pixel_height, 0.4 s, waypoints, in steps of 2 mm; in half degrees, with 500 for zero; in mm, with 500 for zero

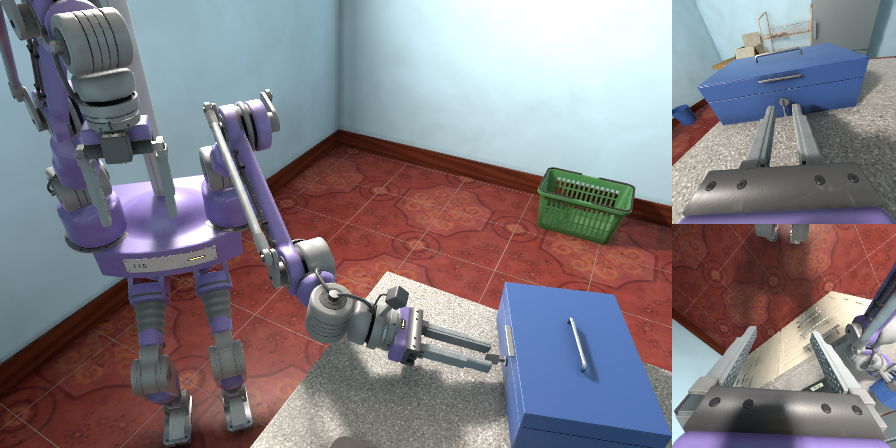R -285 384 597, 0 100 0, 97 0 25, 80. L 218 579 501, 96 19 -18, -20 7 -98, 24. Camera 1486, 0 56 83, 100 0 0

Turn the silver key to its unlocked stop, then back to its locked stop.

R138211551 L436336469500500500500
